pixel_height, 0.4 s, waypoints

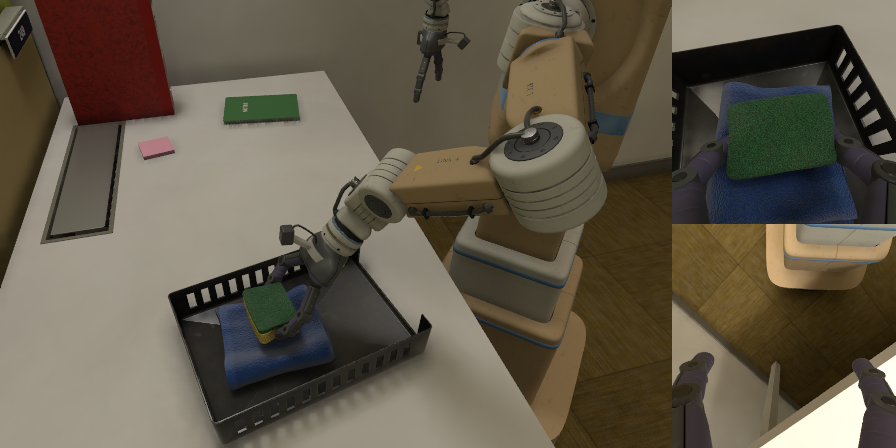R 239 553 1231, 0 100 0, -50 0 -87, 126, tips 0 -74 146, 0 74 147. L -93 605 526, -64 74 -20, -30 0 95, 78, tips 0 47 146, 0 -48 147. Camera 672, 0 64 77, 100 0 0

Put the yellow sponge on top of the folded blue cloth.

R427085119500500500500i500500500 L276315047500500500485t500497500i500505500
